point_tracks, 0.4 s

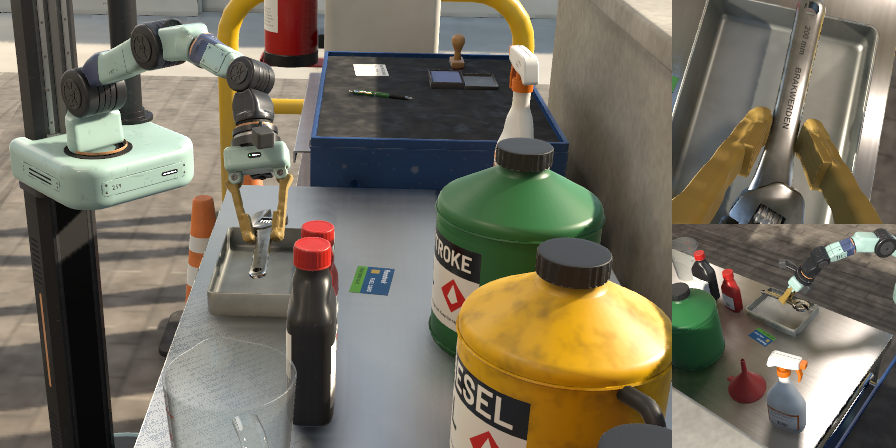R -101 12 1378, 9 98 -17, -99 10 6, 20. Camera 1517, 2 -92 -39
0: (255.4, 147.3, 1.399)
1: (276.4, 229.9, 1.377)
2: (247.8, 232.9, 1.380)

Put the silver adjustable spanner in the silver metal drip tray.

0: (254.3, 160.2, 1.407)
1: (268.8, 243.2, 1.386)
2: (254.4, 244.8, 1.387)
